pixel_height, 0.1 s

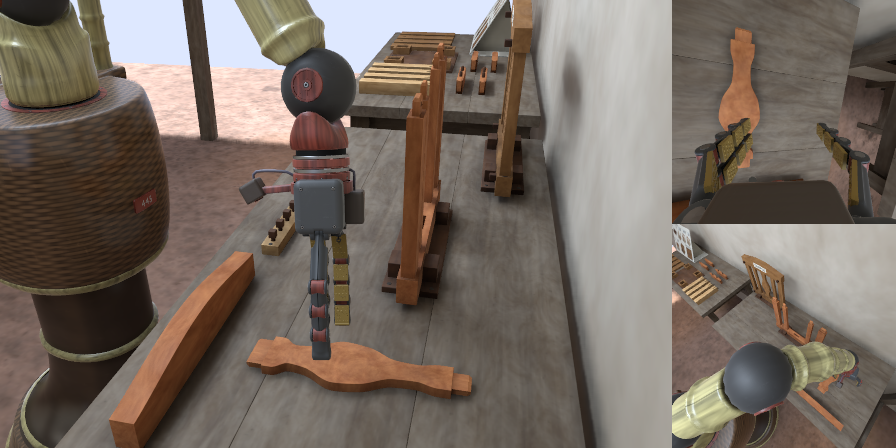R -18 437 552, 1 94 -33, -9 -33 -94, 102. Base. Camera 553, -1 47 88, 100 2 0

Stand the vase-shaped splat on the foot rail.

R340333091516512516500 B500500500
